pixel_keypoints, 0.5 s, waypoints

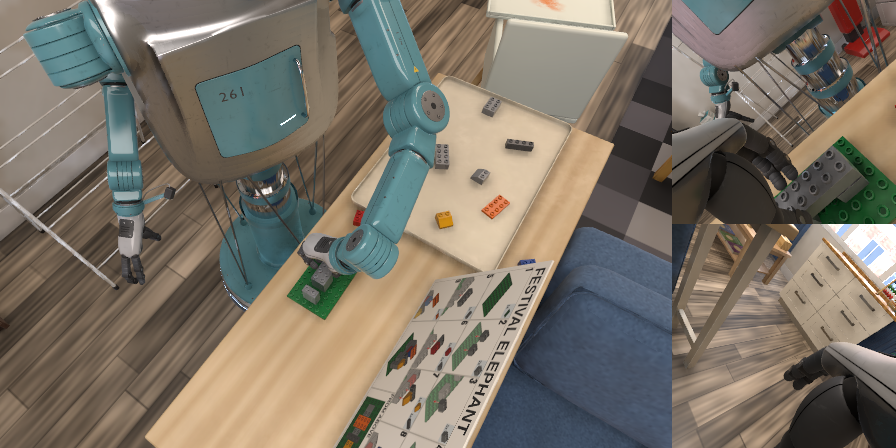R -457 83 1088, 3 51 86, -17 85 -50, 96, tips 15 -12 123, 21 106 124, 4 106 125. L -22 86 908, 2 51 86, 85 45 -29, 31, tips 15 -22 125, 24 -67 125, 6 -68 125. Base. Camera 1658, -3 -51 -86

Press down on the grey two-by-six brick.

R292513500t500500500i500500500m500500500 L491502476505558477480536481t500503500i500493500m500494500
